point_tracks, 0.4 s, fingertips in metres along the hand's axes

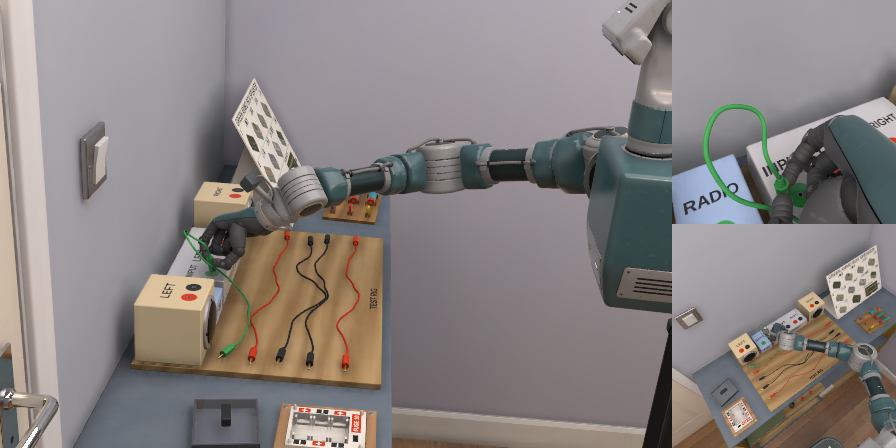R -225 77 1585, -46 89 0, -66 -34 67, 1, tips 18 36 106, 19 58 107, 6 45 63, -10 43 56, -22 42 51. Base. Camera 776, 6 -92 -38
0: (240.0, 206.8, 1.585)
1: (212.5, 268.5, 1.578)
2: (205.9, 264.1, 1.592)
3 thumb: (0.018, 0.036, 0.106)
4 index: (0.019, 0.058, 0.107)
5 middle: (0.006, 0.045, 0.063)
6 ring: (-0.010, 0.043, 0.056)
7 little: (-0.022, 0.042, 0.051)
base: (0.000, 0.000, 0.000)

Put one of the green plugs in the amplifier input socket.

0: (235.7, 199.6, 1.602)
1: (208.2, 260.5, 1.595)
2: (202.0, 256.5, 1.608)
3 thumb: (0.018, 0.041, 0.103)
4 index: (0.019, 0.053, 0.105)
6 ring: (-0.011, 0.042, 0.056)
7 little: (-0.022, 0.042, 0.050)
